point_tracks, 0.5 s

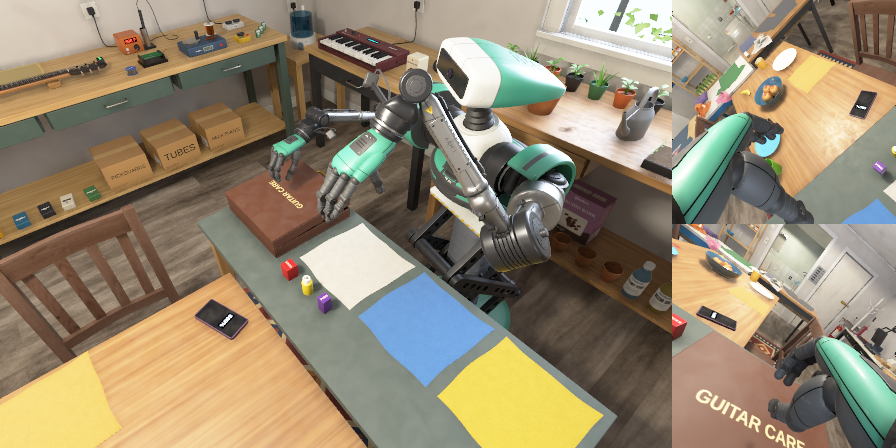R -170 -151 1307, -23 88 41, -73 13 -67, 24, tips 15 28 124, 23 67 125, 6 66 126, -10 40 66, -22 39 60. L 29 -47 743, 3 73 69, 89 -34 31, 96, tips 15 12 123, 21 -106 124, 4 -106 125, -13 -107 122, -28 -104 102. Base. Camera 1717, -4 -73 -68
0: (288.7, 139.8, 1.258)
1: (287.4, 175.6, 1.322)
2: (276.3, 176.2, 1.292)
3: (0.015, 0.028, 0.124)
4: (0.023, 0.067, 0.125)
5: (0.006, 0.066, 0.126)
6: (-0.010, 0.040, 0.066)
7: (-0.022, 0.039, 0.060)
10: (350.5, 139.9, 0.660)
11: (378.3, 187.2, 0.761)
12: (322.5, 207.3, 0.724)
13: (0.015, 0.012, 0.123)
14: (0.021, -0.106, 0.124)
15: (0.004, -0.106, 0.125)
16: (-0.013, -0.107, 0.122)
17: (-0.028, -0.104, 0.102)
base: (0.000, 0.000, 0.000)

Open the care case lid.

0: (312.8, 125.8, 1.352)
1: (304.9, 161.2, 1.392)
2: (295.8, 158.4, 1.358)
3: (0.015, 0.027, 0.124)
6: (-0.011, 0.040, 0.066)
7: (-0.021, 0.038, 0.060)
10: (350.9, 139.5, 0.660)
11: (378.6, 186.9, 0.761)
12: (322.8, 206.9, 0.724)
